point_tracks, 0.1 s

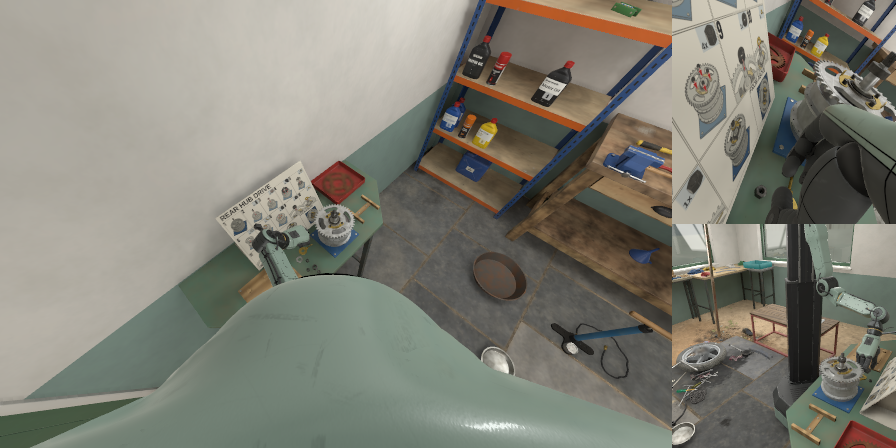R -174 83 1054, -7 44 90, 79 -53 32, 5, tips 22 39 129, 24 73 130, 8 52 89, -13 48 80. Base. Head -3 58. Camera 992, 0 -53 -85
0: (294.2, 230.6, 0.947)
1: (294.0, 243.0, 1.050)
2: (298.6, 240.0, 1.058)
3: (0.022, 0.039, 0.129)
4: (0.024, 0.073, 0.130)
5: (0.008, 0.052, 0.089)
6: (-0.013, 0.048, 0.080)
base: (0.000, 0.000, 0.000)
head: (-0.055, 1.013)

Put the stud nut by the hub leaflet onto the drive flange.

0: (295.8, 231.9, 0.967)
1: (295.3, 243.8, 1.071)
2: (299.8, 240.8, 1.079)
6: (-0.014, 0.048, 0.079)
